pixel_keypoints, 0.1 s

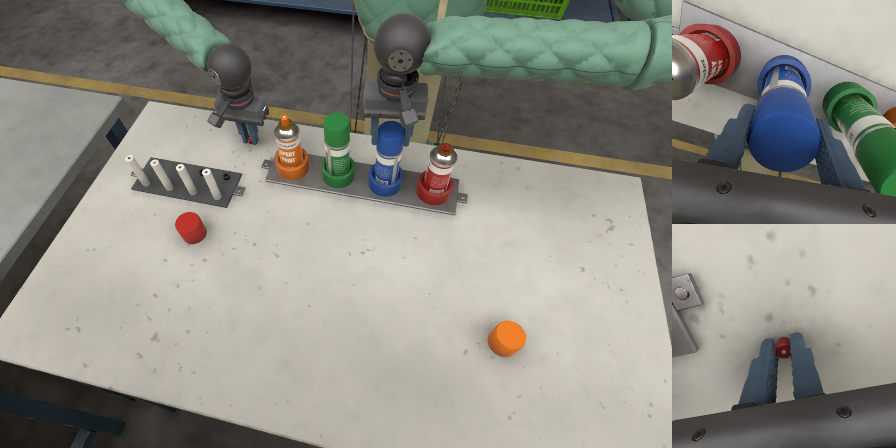R -213 -213 1023, 3 53 85, -97 -19 15, 14. L 109 -171 822, 3 53 85, -100 -6 7, 52. Base. Camera 764, -3 -53 -85

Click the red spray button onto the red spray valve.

R403314499417371500410370499 L558308517538377514567379515 B500500500
